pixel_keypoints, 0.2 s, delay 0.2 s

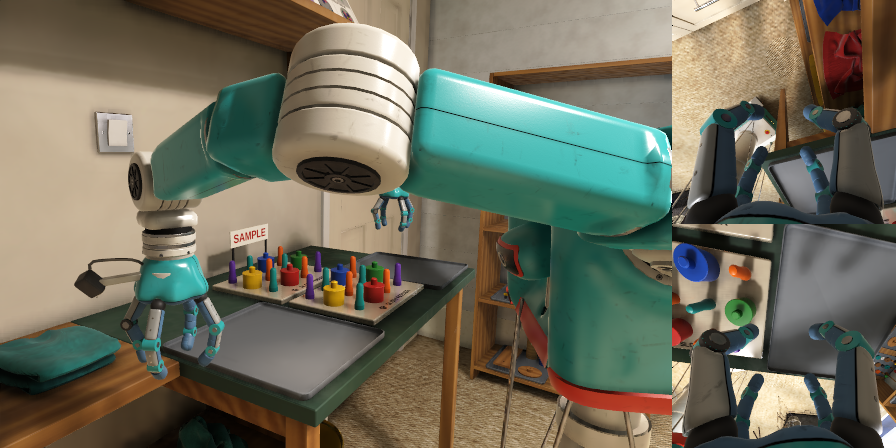R 157 1 1242, -2 98 17, 92 -5 39, 74, tips 0 -44 123, 44 0 123, 0 44 123, -44 0 123. L -199 161 552, -2 99 16, -100 -3 8, 60, tips 0 37 123, 37 0 123, 0 -37 123, -37 0 123. Base. Camera 363, 1 -99 -16

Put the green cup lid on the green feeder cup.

R563424520546489518577486520t500500500i500500500m500501500r500500500 L335551500306690500372695500t500501500i501500500m500500500r500500500
